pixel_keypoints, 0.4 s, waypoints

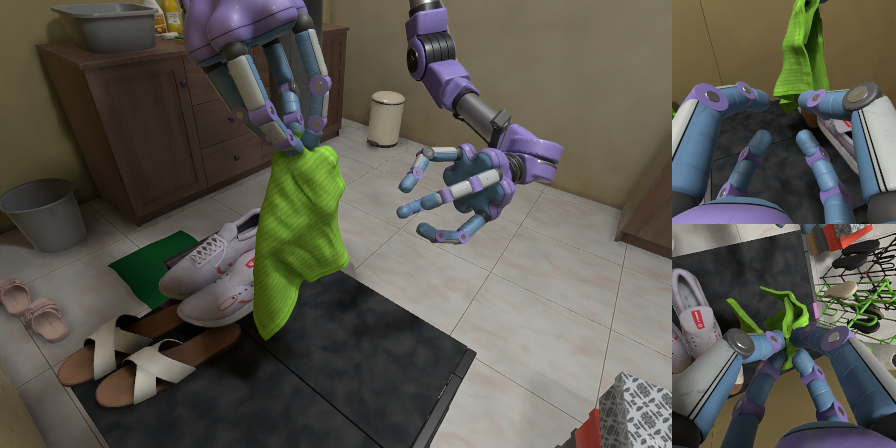R -51 -106 433, 35 82 46, -13 52 -84, 10, tips 0 -9 179, 16 4 180, 2 21 176, -8 3 178. L 129 -28 546, -87 34 -37, -37 -93 3, 50, tips 0 35 179, 35 0 179, 0 -35 179, -34 0 179. Camera 572, 5 -80 -60

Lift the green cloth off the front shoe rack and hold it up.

R413217500462366487454375512t500525483i461496472m497472481r534497473 L610451499545457492563518494t500500500i501500500m500500500r499500500
